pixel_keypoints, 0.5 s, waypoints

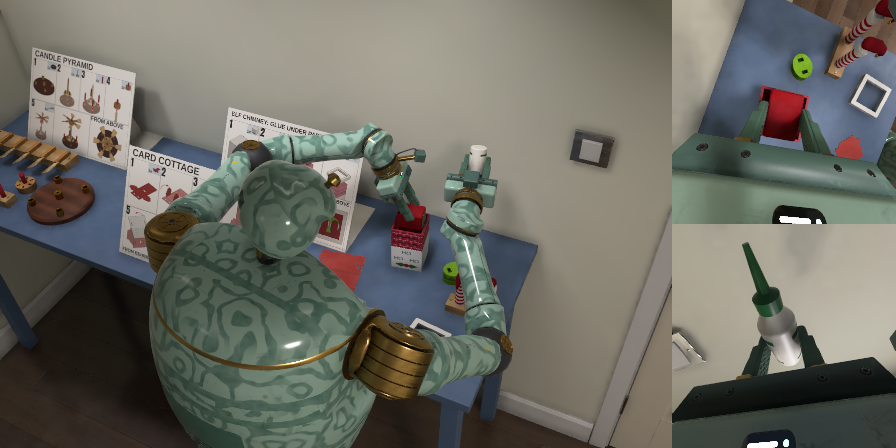R 327 -144 1661, 28 -72 63, -96 -16 25, 37. L 186 -37 1764, 48 72 50, -31 67 -67, 44. Base. Camera 1375, -6 -72 -69

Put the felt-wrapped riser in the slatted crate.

R631460500649409500628404499 L552441517571506518576484514 B500500500
